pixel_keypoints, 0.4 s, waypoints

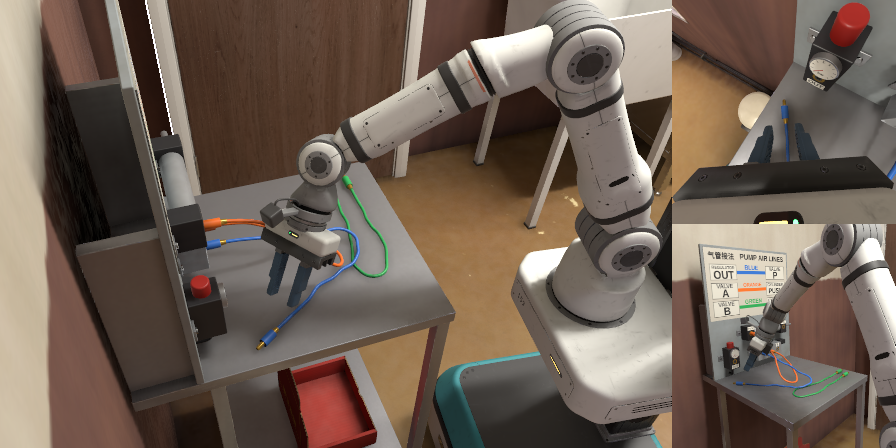R -82 108 983, -29 90 32, -81 -41 41, 30. Camera 840, 1 -72 -69

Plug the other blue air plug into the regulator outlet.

R455561528446669526424648524
